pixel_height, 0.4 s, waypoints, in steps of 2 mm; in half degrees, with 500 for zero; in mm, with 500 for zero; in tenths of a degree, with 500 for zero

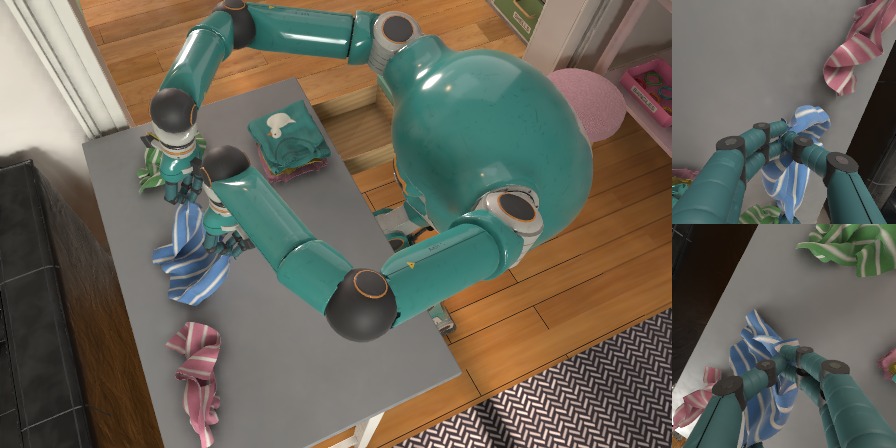R -282 884 566, -13 99 -6, 45 12 88, 0, tips 0 -5 145, 12 4 147, -12 3 146. L -184 887 453, -12 99 -6, -82 -13 -56, 0, tips 0 6 145, 12 -5 147, -12 -5 146. Base. Camera 1740, 2 87 50, 100 -2 0

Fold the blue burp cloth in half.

R214182447495530502500t500525484i500479488m500481489 L255245446497508504501t500477486i500520489m500519490 B500500500
